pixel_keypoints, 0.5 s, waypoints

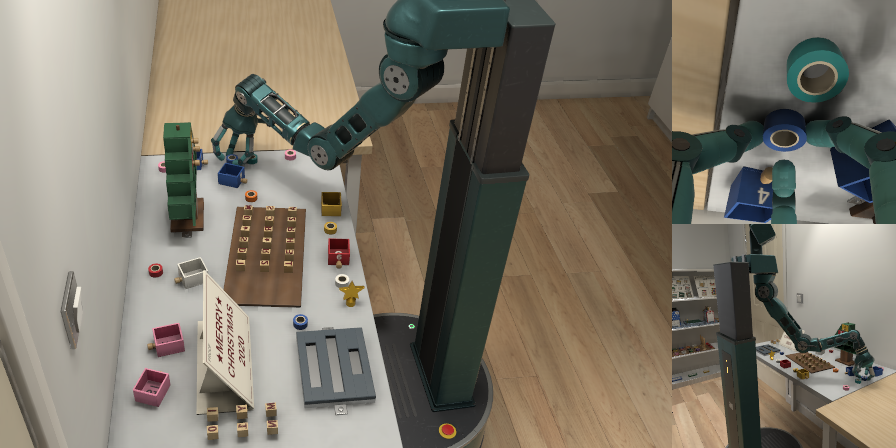R -293 -183 2071, -36 81 47, -1 50 -87, 30, tips 0 -25 152, 23 13 151, -17 10 149. Base. Camera 1228, 4 -76 -64

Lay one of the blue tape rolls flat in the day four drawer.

R405326491393381488391389494t500504498i494496498m500500500 B500500500
